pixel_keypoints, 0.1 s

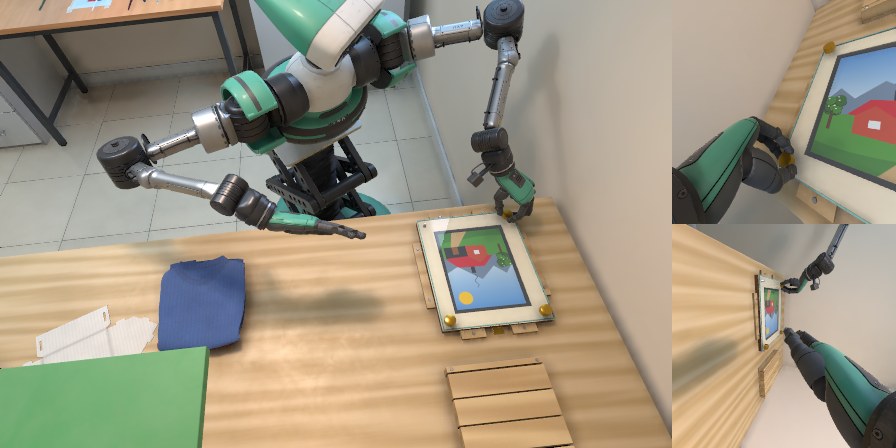R -37 82 837, 38 92 12, 90 -40 19, 30, tips 55 104 74, 27 144 97, 5 153 102, -18 145 97, -40 123 85. L 441 -26 1062, 7 55 83, -81 -46 37, 14, tips 18 -32 124, 25 -59 125, 4 -61 125, -10 -43 56, -22 -42 51. Base. Camera 922, -6 -56 -82

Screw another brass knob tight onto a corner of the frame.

R458477500469566499493550501t500500500i500500500m500500500r500499500l500501499 L683439502666479501672487503t497468485i496515494m501518491r500500500l500500500 B500500500
